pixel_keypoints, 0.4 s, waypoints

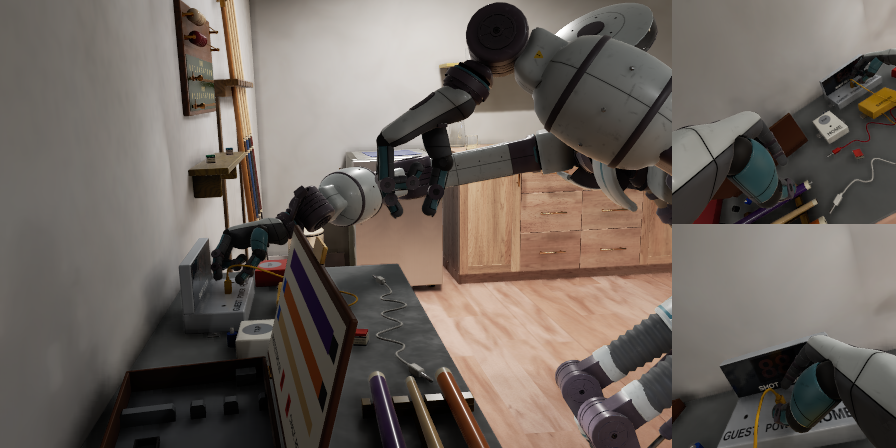R -223 107 1319, -24 76 -60, -97 -13 23, 14, tips 21 34 153, 23 82 155, 9 54 92. L 111 -29 906, 4 98 20, 100 -5 4, 13, tips 21 -34 153, 23 -82 155, 9 -54 93. Base. Camera 441, -4 -98 -20

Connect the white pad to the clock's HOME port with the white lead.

R436455502433531523415527521t500500500i500500500m500500501 L573387531587508518563509517t500500500i500500500m501500500 B500500500
